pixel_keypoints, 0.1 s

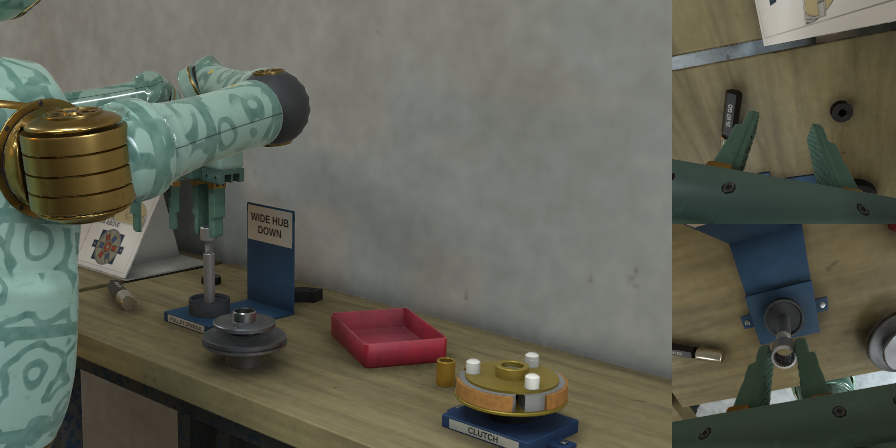R -190 4 1631, -1 98 20, 71 15 -69, 23. L -304 -2 1840, -1 98 19, 93 -6 37, 50. Base. Camera 472, 1 -98 -19

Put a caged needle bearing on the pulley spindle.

R372399501366515500380520503 L318391500 B500500500
